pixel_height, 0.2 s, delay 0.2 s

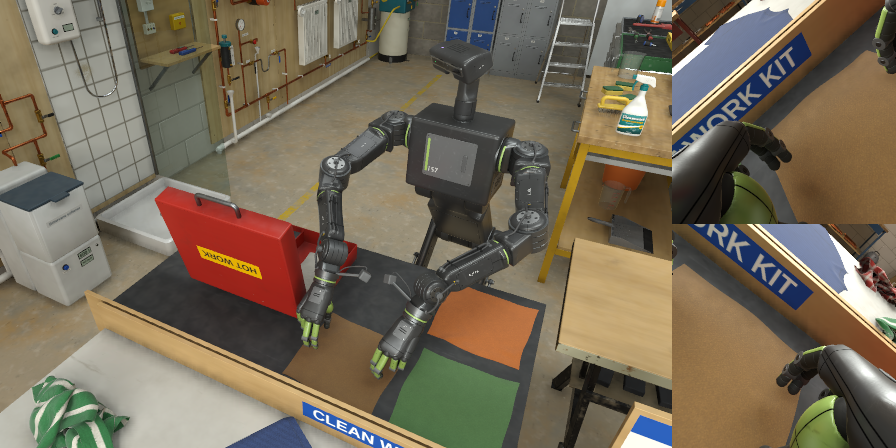R -35 951 893, 1 100 0, -46 0 -89, 60, tips 15 9 124, 24 84 125, 7 84 125, -10 41 66, -21 39 59. L 133 948 796, -9 99 7, 65 0 76, 60, tips 15 -9 124, 24 -84 126, 7 -84 125, -10 -40 66, -22 -39 59. Base. Camera 996, 0 56 83, 100 -1 0

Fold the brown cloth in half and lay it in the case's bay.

R319333043500500500501t500500500i500500500r500500500l499500500 L386362047500500500501t500500500i500500500m500500501r500500500l501500500 B500500500
